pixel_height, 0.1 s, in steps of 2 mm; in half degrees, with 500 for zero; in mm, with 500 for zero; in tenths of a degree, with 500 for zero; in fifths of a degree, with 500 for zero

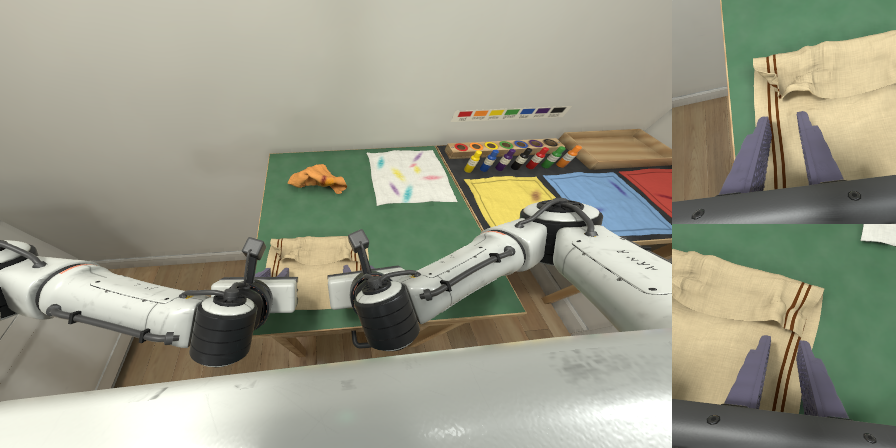R 46 483 216, -5 82 58, 99 -3 13, 30. L -136 483 206, -4 80 59, 100 3 2, 31. Base. Head -6 54. Camera 1323, 0 81 58, 100 0 0

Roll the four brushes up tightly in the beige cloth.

R355265427492489492533 L274270427489512507533 B500500500 E499500
